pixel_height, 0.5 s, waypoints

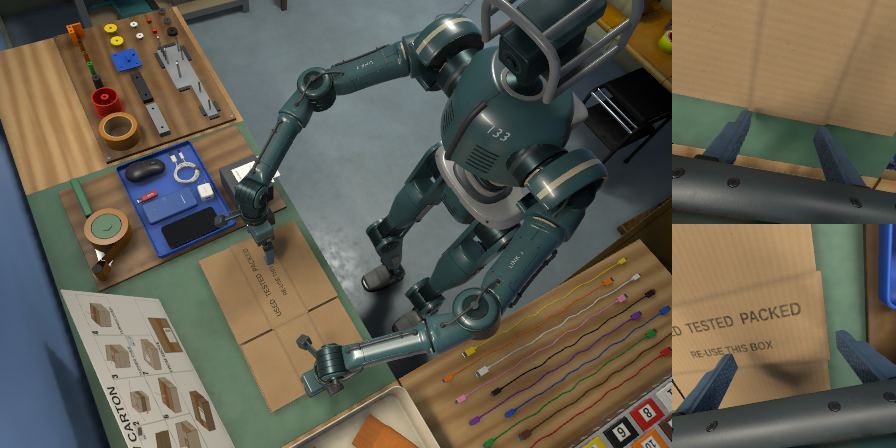R -73 1220 608, 8 99 -14, -49 16 85, 110. L 103 1230 253, 1 100 1, 87 -1 49, 70. Base. Camera 1268, 9 87 49, 99 -11 0

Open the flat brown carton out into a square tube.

R259244046500500500500 L325391006500500500500 B500500500
